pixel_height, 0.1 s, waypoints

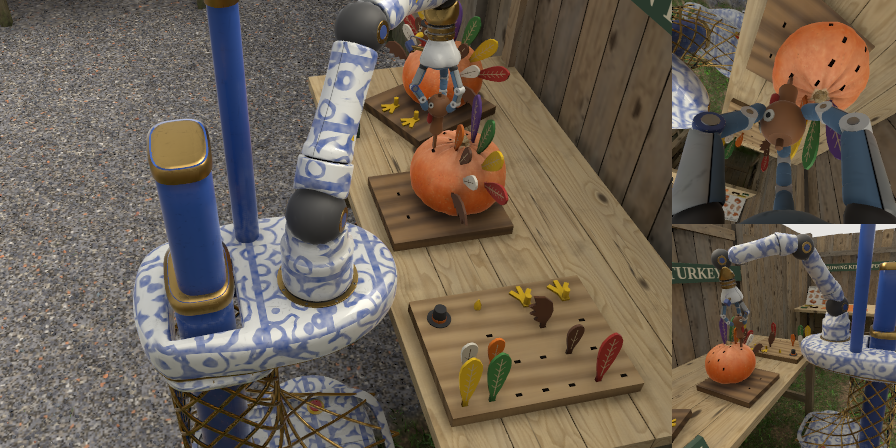R 238 907 1387, 5 97 -23, 98 0 21, 46, tips 0 -31 145, 26 15 145, -28 16 145. Base. Camera 1230, 0 68 73, 100 0 0

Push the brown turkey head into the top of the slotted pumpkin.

R438105315501500500485t500514495i483490493m519490492 B500500500
